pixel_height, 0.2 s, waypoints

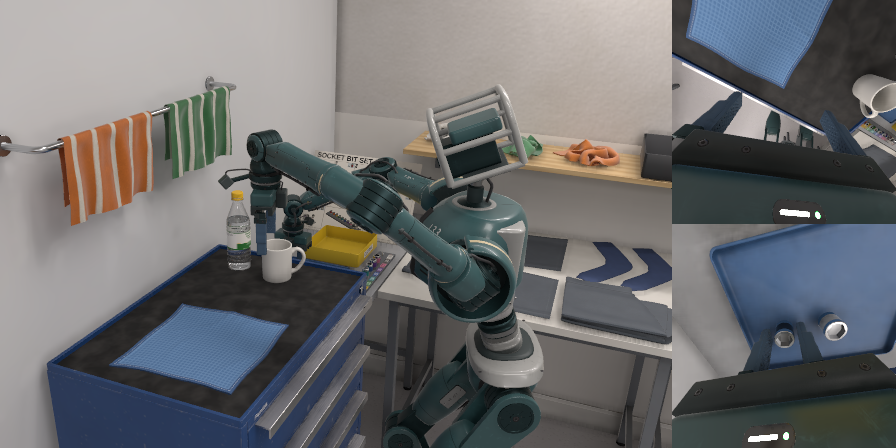R -117 945 1969, 0 100 0, 93 0 -36, 35. L -139 588 1370, 0 100 0, 7 0 100, 110. Base. Camera 973, 1 37 93, 100 -2 0

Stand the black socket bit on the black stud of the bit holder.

R292266027500500500465 B500500500
